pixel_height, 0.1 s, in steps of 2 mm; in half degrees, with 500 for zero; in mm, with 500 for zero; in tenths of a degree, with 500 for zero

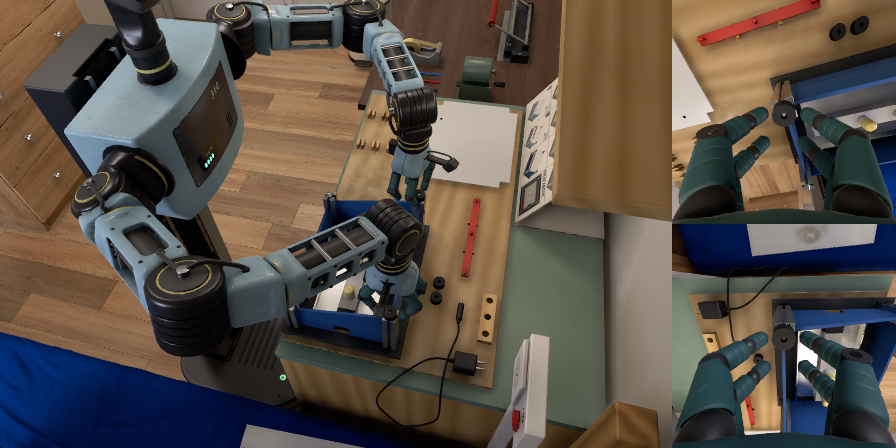R 28 833 454, 0 100 0, -96 0 28, 32, tips 18 -24 131, 19 24 131, -19 24 131, -19 -23 131. L 84 833 714, 0 100 0, -52 0 -85, 32, tips 19 24 131, 19 -24 131, -19 -24 131, -19 24 131. Base. Camera 1793, -7 79 61, 100 9 0

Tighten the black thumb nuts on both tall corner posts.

R385301480500430500501i500500500m500500499r500500500 L410193480499429499501t500501500i500500500m500500500r500500500 B500500500
